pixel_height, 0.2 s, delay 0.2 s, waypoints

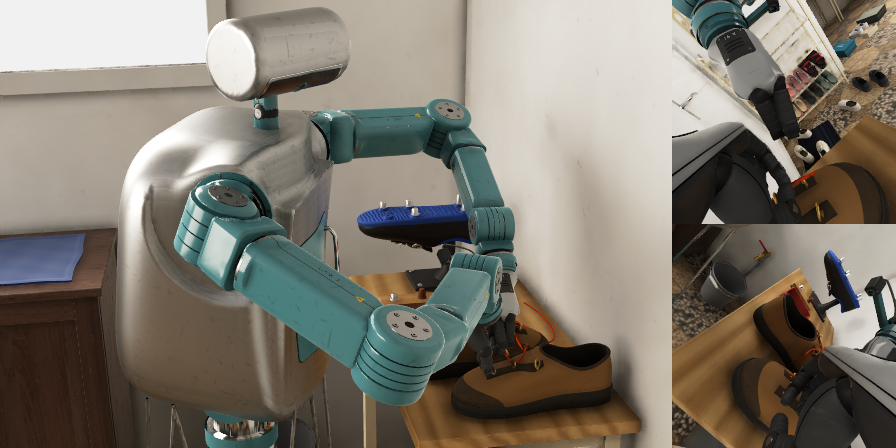R 226 707 1327, 29 96 -6, -4 7 100, 4, tips 17 33 106, 18 61 108, 6 43 74. L 256 719 1401, 0 100 -7, -11 7 99, 0, tips 18 -40 106, 19 -50 108, 7 -45 63. Base. Camera 817, -1 32 95, 100 2 0

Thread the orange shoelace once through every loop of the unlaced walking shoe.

R500368120495519486501t500500500i500500500m500500500 L506342113499506470500t500494497i501506496m500500501 B500501500
